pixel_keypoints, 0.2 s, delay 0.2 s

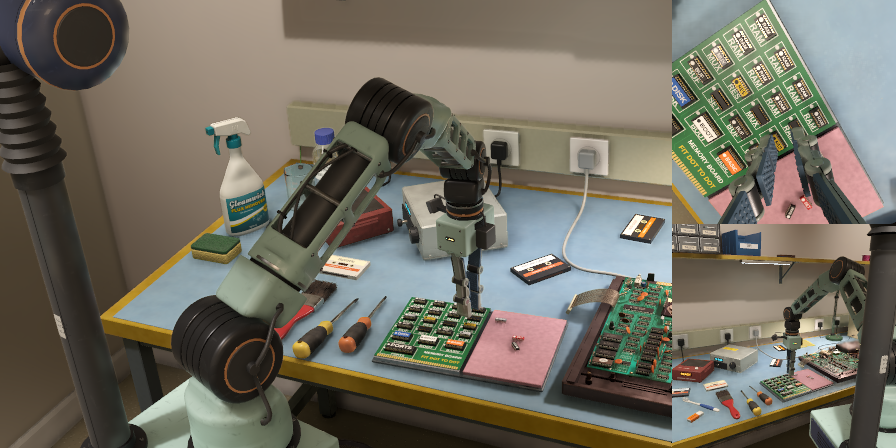R 238 139 1690, 10 88 47, 64 -42 64, 19. Base. Camera 1815, -10 -88 -46

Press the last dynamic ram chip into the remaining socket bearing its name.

R656547471649640474666628470 B500500500
